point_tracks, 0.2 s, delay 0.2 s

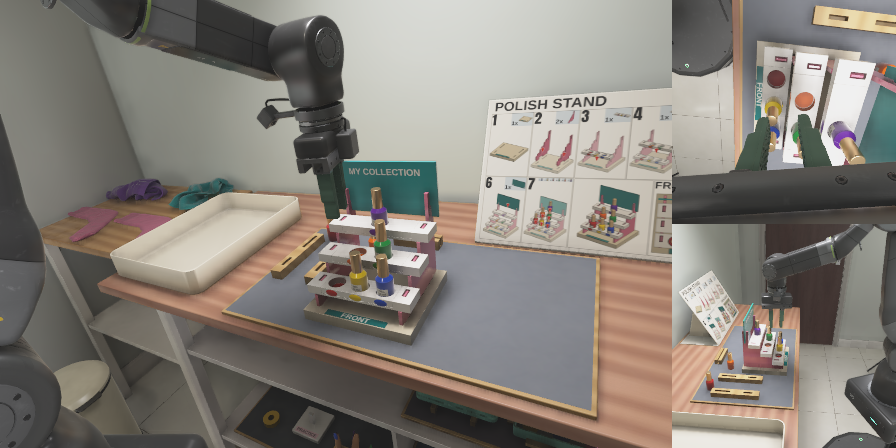R 0 -28 624, 16 90 41, 33 -44 83, 27. Base. Camera 436, -16 -90 -41
0: (321.4, 127.5, 0.575)
1: (330.2, 211.1, 0.605)
2: (340.0, 198.8, 0.644)
base: (0.000, 0.000, 0.000)

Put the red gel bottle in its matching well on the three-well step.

0: (292.9, 131.1, 0.661)
1: (295.6, 204.7, 0.693)
2: (318.0, 192.9, 0.728)
